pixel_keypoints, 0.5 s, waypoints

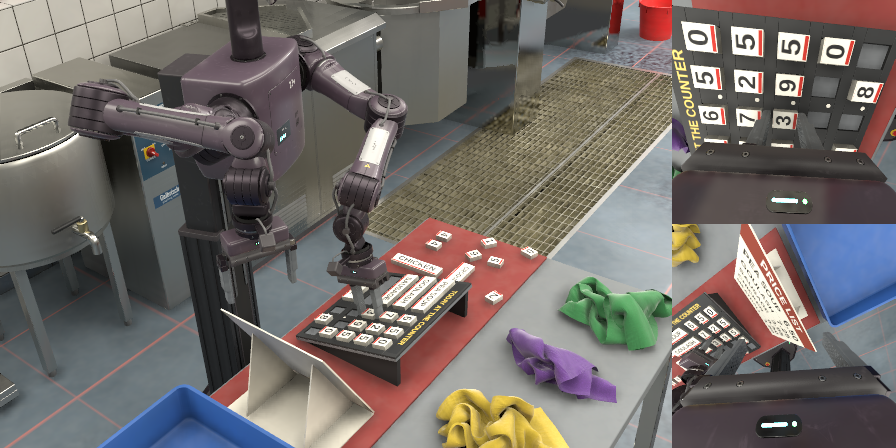R -135 110 1400, 5 84 53, -89 28 -35, 110. L 76 192 1717, 21 92 33, -74 -6 67, 38. Base. Camera 1145, -6 -85 -53

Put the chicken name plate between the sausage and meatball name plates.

R418505501457573500391605500 L521533502522602505543611499 B500500500
